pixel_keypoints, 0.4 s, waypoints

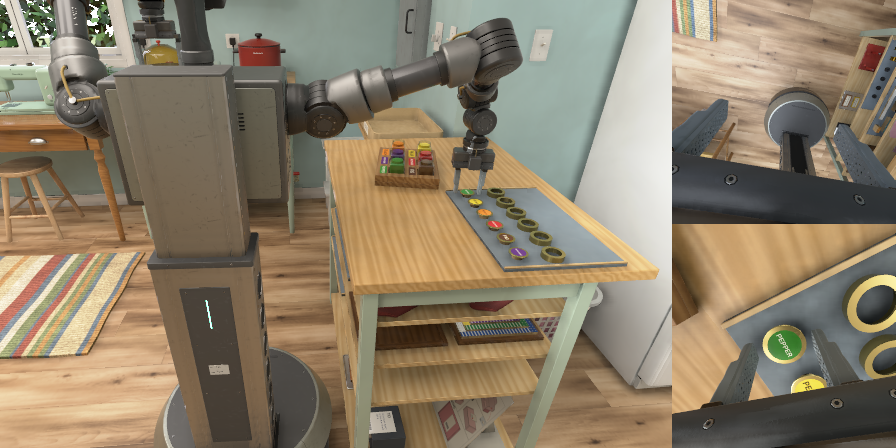R 391 -104 1250, -1 87 49, 99 7 -12, 57. L -549 -506 1322, -1 87 49, 100 -2 5, 110. Base. Camera 1390, 1 -87 -49

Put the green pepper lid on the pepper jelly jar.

R636387499619443498640446499 B500500500
